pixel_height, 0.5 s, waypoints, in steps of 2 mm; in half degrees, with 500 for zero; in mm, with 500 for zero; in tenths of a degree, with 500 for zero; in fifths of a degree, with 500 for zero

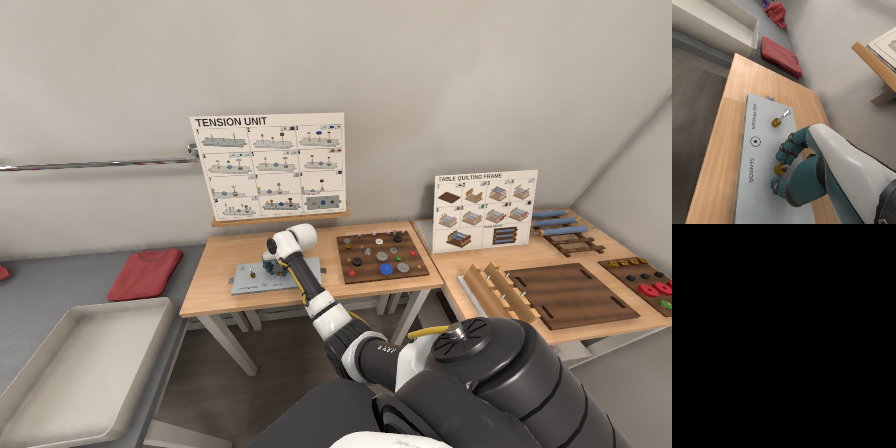R -195 655 469, 0 100 -1, -93 0 36, 23, tips 15 28 124, 24 66 125, 6 66 125, -10 41 61, -21 39 57. Base. Head -37 41. Camera 1483, 1 67 74, 100 -1 0

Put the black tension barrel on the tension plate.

R279264434501524500519t500490500i500510500m501509500r500500504l500500502 B500500500
